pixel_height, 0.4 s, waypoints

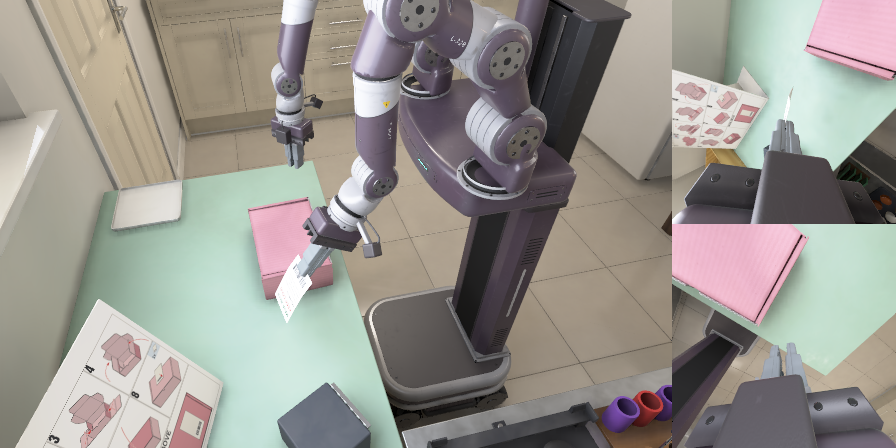R -126 673 966, 0 100 0, -85 0 53, 10. L -76 633 562, -57 80 -21, 72 60 33, 0. Base. Camera 833, -2 68 73, 100 3 0

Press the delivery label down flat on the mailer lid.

R279168156486454499490 L294232195494508513499 B500500500
